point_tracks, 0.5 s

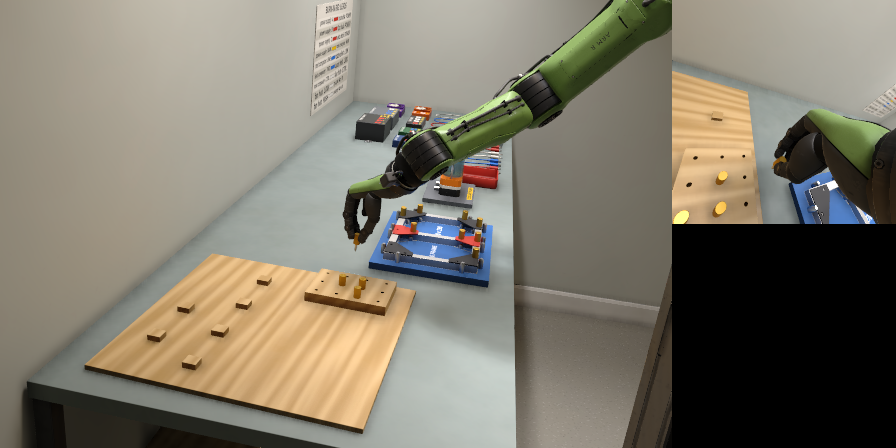R 43 19 1313, -17 90 40, -64 -41 65, 4, tips 16 37 124, 24 57 125, 6 56 126, -10 41 58. Base. Camera 592, 7 -93 -36
0: (369.8, 174.0, 1.265)
1: (362.2, 235.7, 1.305)
2: (353.8, 230.4, 1.321)
3: (0.016, 0.037, 0.124)
4: (0.024, 0.057, 0.125)
5: (0.006, 0.056, 0.126)
6: (-0.010, 0.041, 0.058)
base: (0.000, 0.000, 0.000)

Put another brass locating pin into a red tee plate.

0: (399.6, 161.0, 1.361)
1: (387.0, 217.0, 1.406)
2: (379.2, 212.7, 1.416)
3: (0.016, 0.050, 0.120)
4: (0.023, 0.050, 0.123)
5: (0.006, 0.049, 0.123)
6: (-0.010, 0.042, 0.056)
